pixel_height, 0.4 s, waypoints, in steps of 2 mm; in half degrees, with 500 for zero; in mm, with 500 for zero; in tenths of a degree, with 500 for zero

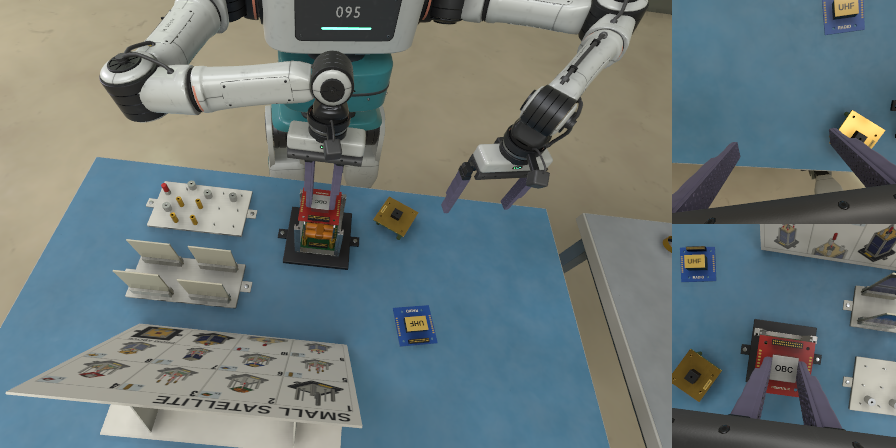R 19 596 409, -2 99 -16, -100 0 9, 35. L 358 615 432, 0 100 0, -99 0 -12, 128. Base. Camera 1603, 7 86 51, 100 -8 0

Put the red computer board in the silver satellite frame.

R321201501499499500490 L476203494 B500500500
